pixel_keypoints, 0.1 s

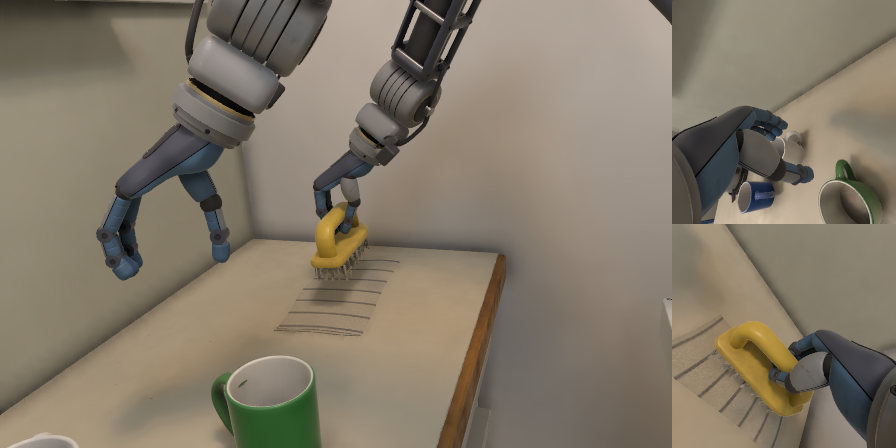R 5 4 819, 9 94 32, -96 -1 30, 0, tips 12 33 103, 17 46 104, 4 41 102, -11 42 101. L -139 26 481, 9 94 32, 99 -11 4, 61, tips 13 -2 105, 17 -77 105, 3 -76 105, -10 -77 102. Camera 374, -9 -94 -32

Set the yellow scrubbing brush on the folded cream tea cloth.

R496407509t500513495i500490496m500500500r501497499 L314337500390536500291552500t500500500i500500500m500500500r500500500
